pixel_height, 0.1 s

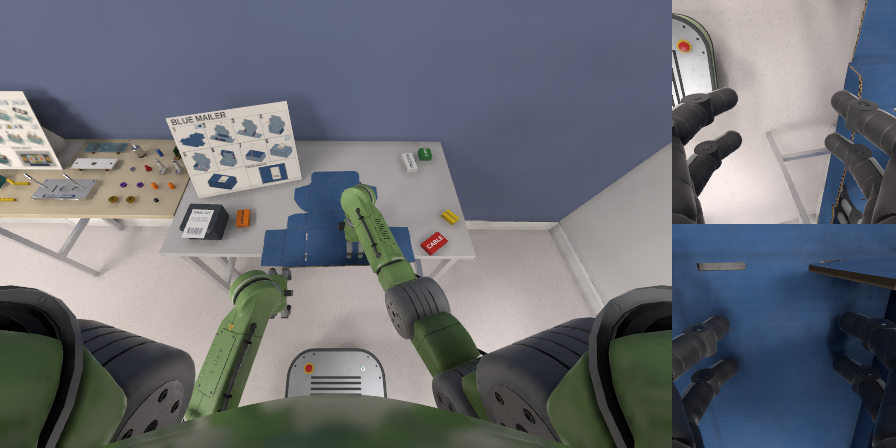R 61 785 409, 0 100 0, 3 0 -100, 77, tips 18 -46 146, 18 47 146, -18 46 146, -18 -45 146. L -156 717 213, 0 95 30, -3 -30 95, 66, tips 18 41 146, 18 -41 147, -18 -41 147, -18 41 146. Base. Head 0 58. Camera 802, 0 85 53, 100 0 0

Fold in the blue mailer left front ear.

R352245002500500500498i500499500m500499500r500499500 L283290065500500500501t500500501i500500500m500500500r500500500 B500500500 E499500
